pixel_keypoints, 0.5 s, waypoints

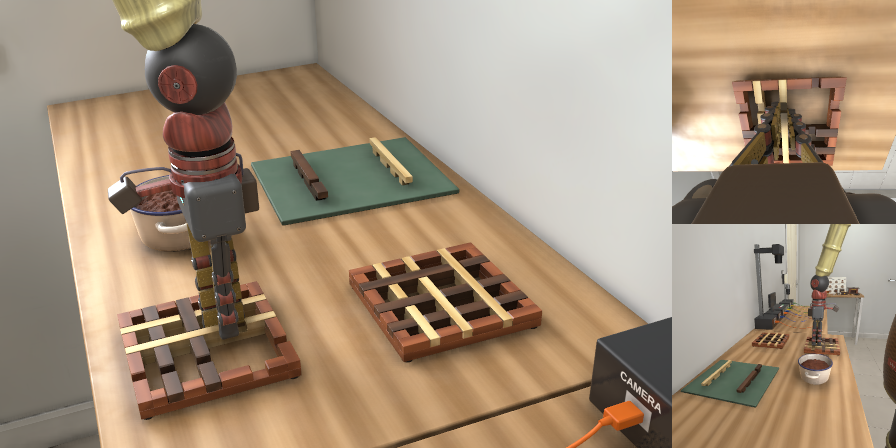R -120 100 858, 4 87 50, 36 45 -82, 10. Base. Camera 524, -5 -88 -47

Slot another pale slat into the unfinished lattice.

R376493500385619507394654492 B500500500
